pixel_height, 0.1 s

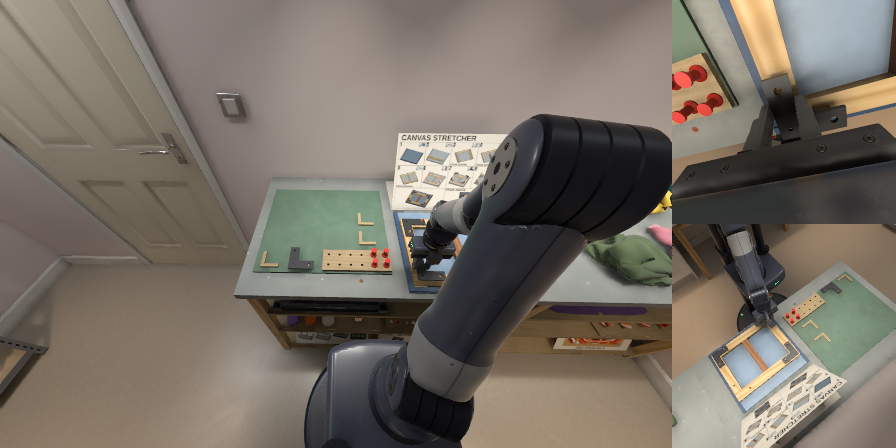R 267 615 361, 0 100 0, 100 0 -2, 29. Base. Camera 682, 0 76 65, 100 0 0

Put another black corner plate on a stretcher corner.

R420265061500499500472 B500500500
